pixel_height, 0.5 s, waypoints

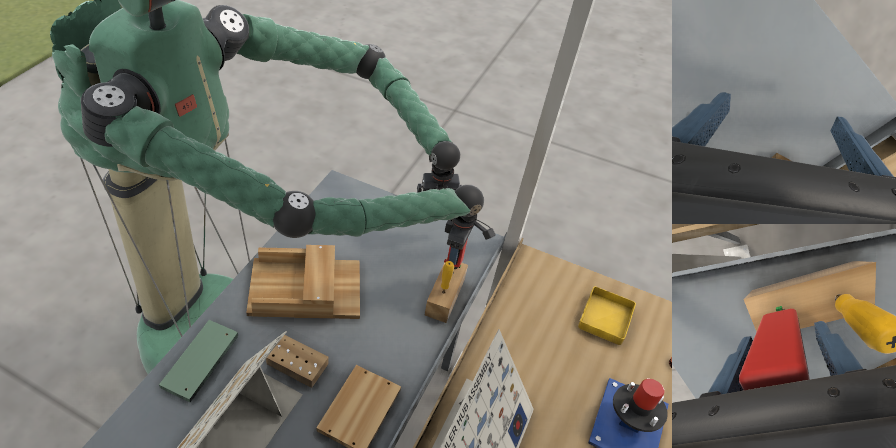R 385 1447 1329, 0 100 -1, -44 -1 -90, 65. L 355 1480 1563, 0 100 0, 100 0 -1, 110. Base. Camera 1612, 1 71 71, 100 -2 0

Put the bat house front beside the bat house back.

R463219300500500500500 L436204132500500500500 B500500500
